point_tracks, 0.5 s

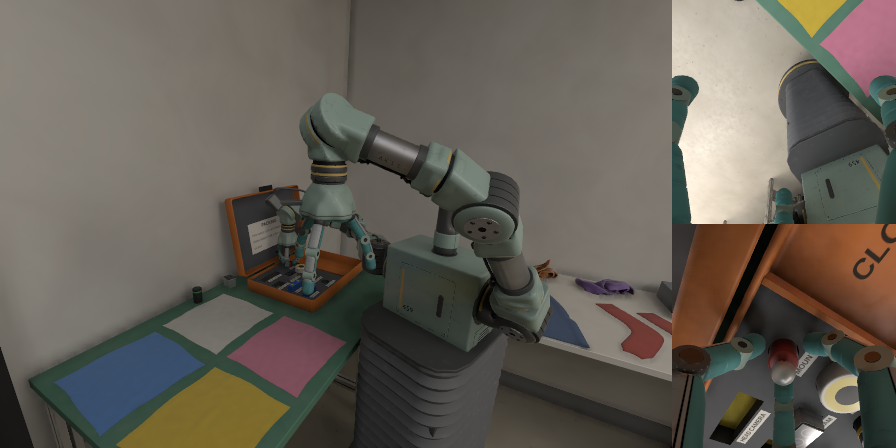R -214 172 1378, -4 96 28, 88 16 -44, 38, tips 0 -26 146, 24 13 147, -23 13 147. L -17 73 547, -3 96 28, -67 -23 71, 142, tips 0 82 147, 71 -41 147, -71 -41 147. Base. Camera 622, 4 -96 -28
0: (287.0, 236.1, 1.344)
1: (282.1, 260.1, 1.391)
2: (292.5, 262.9, 1.365)
3: (0.000, -0.026, 0.146)
4: (0.024, 0.013, 0.147)
5: (-0.023, 0.013, 0.147)
10: (327.2, 198.0, 0.513)
11: (298.9, 250.8, 0.605)
12: (358.3, 281.0, 0.490)
13: (0.000, 0.082, 0.147)
14: (0.071, -0.041, 0.147)
15: (-0.071, -0.041, 0.147)
base: (0.000, 0.000, 0.000)

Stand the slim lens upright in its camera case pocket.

0: (286.1, 226.6, 1.324)
1: (280.0, 250.8, 1.375)
2: (292.7, 254.3, 1.343)
3: (0.000, -0.033, 0.146)
4: (0.029, 0.016, 0.147)
5: (-0.028, 0.016, 0.147)
10: (327.1, 198.1, 0.513)
11: (298.8, 250.8, 0.605)
12: (358.2, 281.1, 0.490)
